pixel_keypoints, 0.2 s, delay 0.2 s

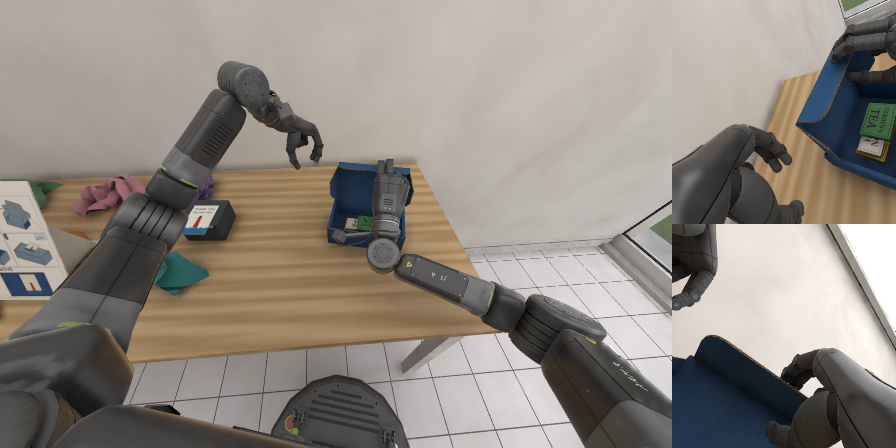R 123 -124 590, 17 -55 82, 3 -83 -56, 35, tips 15 24 124, 24 76 123, 7 71 125, -10 41 62, -22 39 56. L -80 -167 595, 1 67 74, -73 51 -45, 40, tips 15 -21 124, 24 -76 125, 6 -76 125, -10 -40 65, -22 -39 59. Base. Head 10 45. Camera 1358, -1 -67 -75

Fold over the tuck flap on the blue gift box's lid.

R546463484544447491547414483t500499500i500497502m500503500r500500504l500500503 L479318502472396500493383503t499506500i500498500m500497500r500500500l500500500 B500500500 E499500
